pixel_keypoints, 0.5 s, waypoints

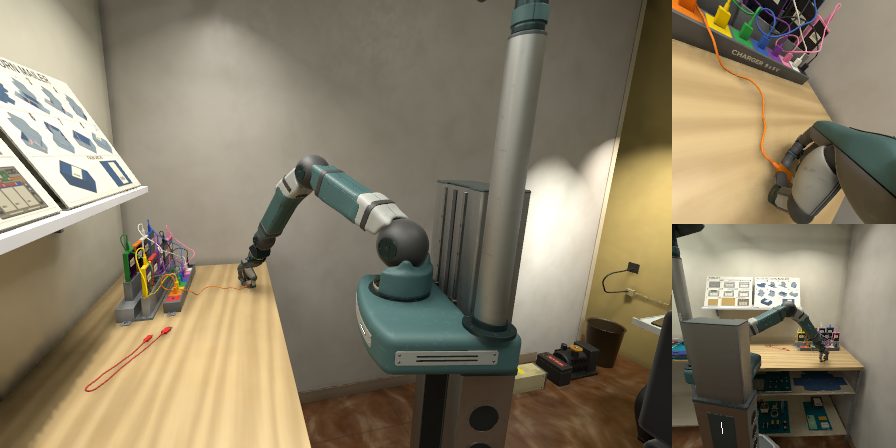R -336 246 1258, 5 98 22, -75 -11 65, 2, tips 18 34 106, 19 57 107, 7 45 63. Base. Camera 501, 3 -98 -20

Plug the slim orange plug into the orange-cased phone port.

R409534493413579496410578490t500508497i501493497m500500500 B500500500
